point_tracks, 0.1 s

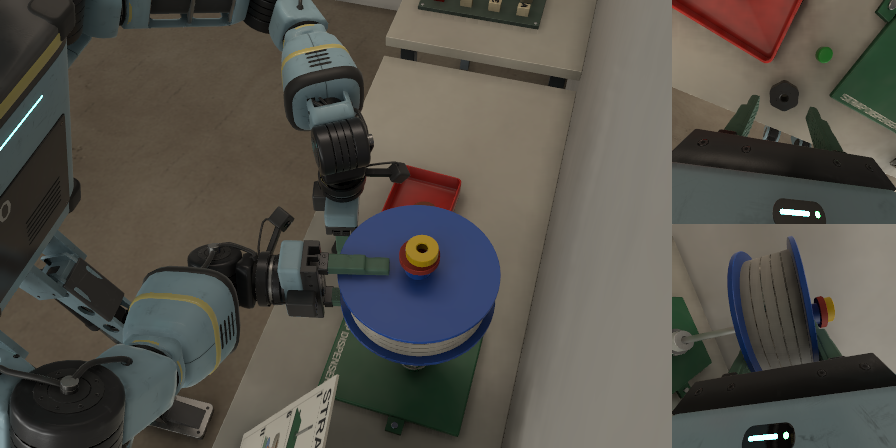R 55 73 909, 99 2 -10, -7 -59 -80, 62. L 15 14 1172, 4 58 81, -7 81 -58, 66. Base. Camera 1020, -5 -59 -81
0: (284.2, 278.6, 0.921)
1: (379.9, 297.9, 0.942)
2: (378.6, 263.2, 0.876)
10: (341.8, 185.4, 1.074)
11: (343.0, 254.4, 1.147)
12: (346.1, 210.5, 1.197)
base: (0.000, 0.000, 0.000)

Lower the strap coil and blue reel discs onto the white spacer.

0: (284.1, 280.2, 0.924)
1: (379.5, 290.5, 0.927)
2: (378.1, 272.8, 0.893)
10: (341.1, 187.8, 1.079)
11: (342.4, 256.4, 1.151)
12: (345.7, 212.6, 1.201)
